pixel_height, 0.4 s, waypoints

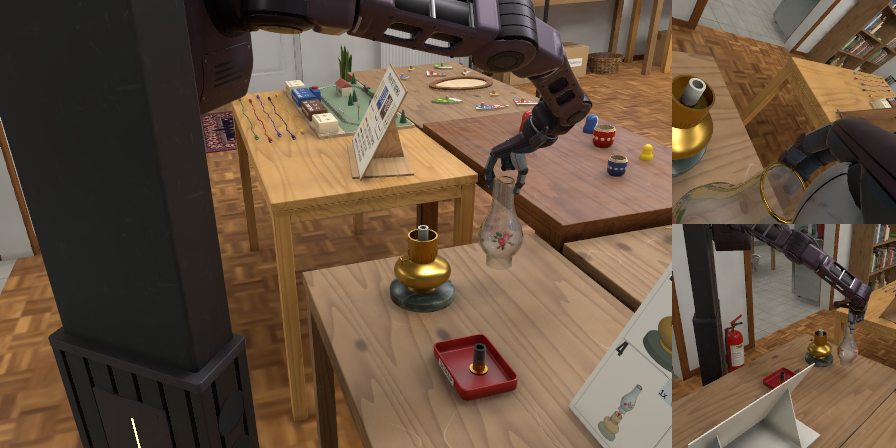R 304 458 1071, 1 100 1, -71 0 70, 33, tips 12 16 104, 21 63 105, 5 60 105, -8 33 50, -18 34 45. Base. Camera 684, -2 44 90, 100 5 0

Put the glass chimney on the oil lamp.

R494158283499439500485t504537486i497479494m499483493r500501499l500501498 B500500500
